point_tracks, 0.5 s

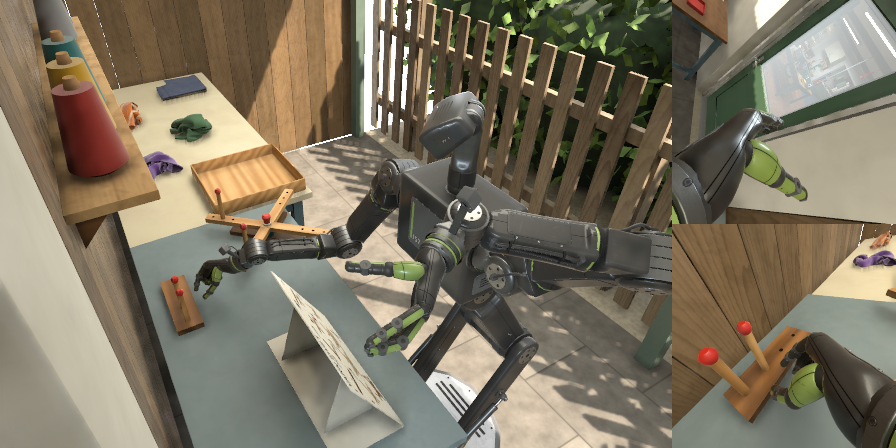R -416 208 1532, -49 87 2, -71 -41 58, 19, tips 15 23 124, 16 71 126, 6 43 74, -10 40 66, -21 39 59. L 38 110 686, -97 17 -15, -23 -81 54, 96, tips 15 12 123, 21 -106 124, 4 -106 125, -13 -107 122, -28 -104 102. Base. Camera 1151, -2 -80 -60
0: (219.3, 256.2, 1.530)
1: (204.2, 293.0, 1.521)
2: (197.2, 287.0, 1.543)
3: (0.015, 0.023, 0.124)
4: (0.016, 0.071, 0.126)
5: (0.006, 0.043, 0.074)
6: (-0.010, 0.040, 0.066)
7: (-0.021, 0.039, 0.059)
10: (443.8, 285.6, 0.704)
11: (352.2, 266.2, 0.717)
12: (373.6, 341.4, 0.655)
13: (0.015, 0.012, 0.123)
14: (0.021, -0.106, 0.124)
15: (0.004, -0.106, 0.125)
16: (-0.013, -0.107, 0.122)
17: (-0.028, -0.104, 0.102)
base: (0.000, 0.000, 0.000)

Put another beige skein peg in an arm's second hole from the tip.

0: (210.3, 260.2, 1.550)
1: (195.3, 296.5, 1.542)
2: (188.6, 290.4, 1.564)
4: (0.016, 0.070, 0.126)
5: (0.006, 0.043, 0.075)
10: (443.9, 284.8, 0.705)
11: (352.4, 265.4, 0.718)
12: (373.7, 340.4, 0.656)
